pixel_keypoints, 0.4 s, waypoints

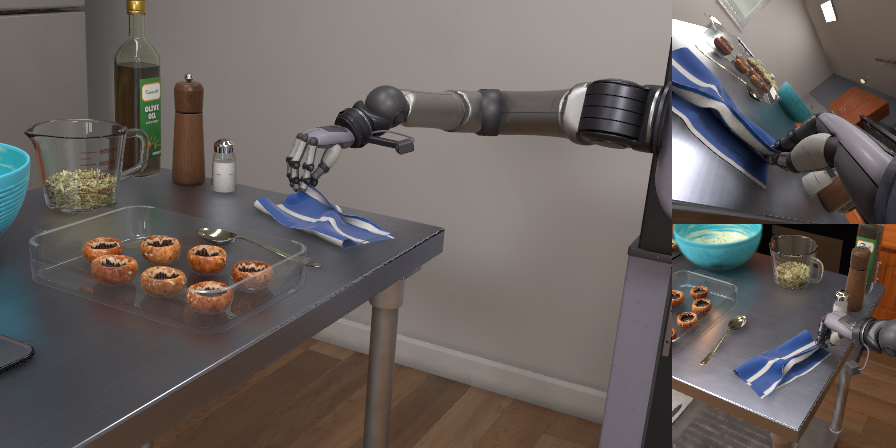R -51 -59 1381, -43 90 -3, -67 -34 -66, 0, tips 12 32 106, 19 40 105, 3 39 106, -10 38 102. Camera 1328, 5 -95 -30

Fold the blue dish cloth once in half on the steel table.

R493335506465443503457436502t501515495i498494498m501496498r500501500
